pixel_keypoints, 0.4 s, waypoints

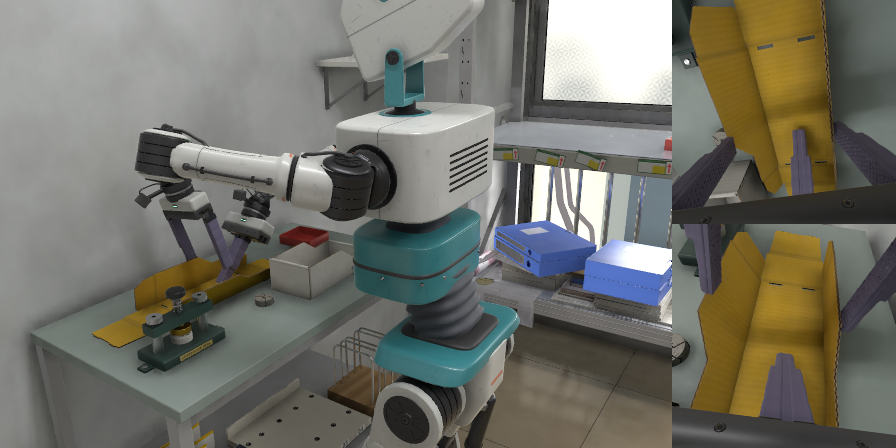R -273 135 1490, -39 89 -23, -77 -18 61, 0. L -296 83 1429, 29 88 37, -73 -4 68, 128. Base. Camera 1476, -4 -95 -32

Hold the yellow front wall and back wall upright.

R408524502392592502384588505 L363496487363560488402571488 B500500500
